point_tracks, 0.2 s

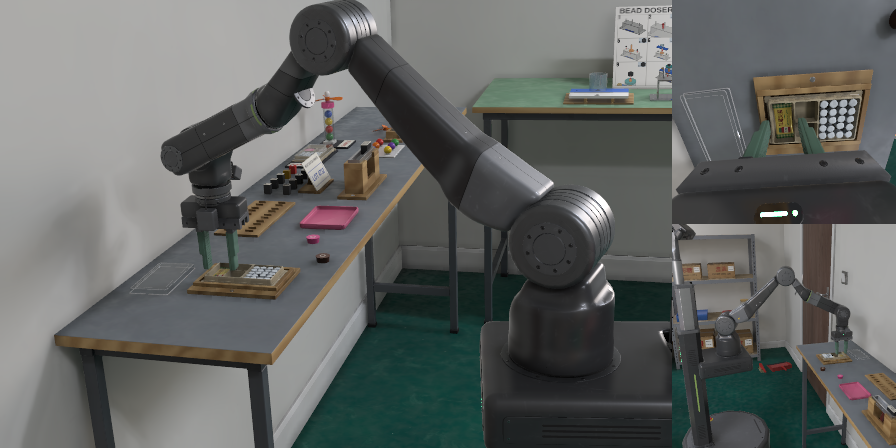R -210 69 1694, 7 94 34, 96 3 -27, 40. Base. Camera 622, -5 -95 -31
0: (212.3, 198.6, 1.653)
1: (204.3, 260.4, 1.703)
2: (234.9, 261.8, 1.686)
base: (0.000, 0.000, 0.000)

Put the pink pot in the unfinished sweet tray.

0: (213.1, 190.9, 1.650)
1: (205.0, 252.7, 1.700)
2: (235.8, 254.1, 1.684)
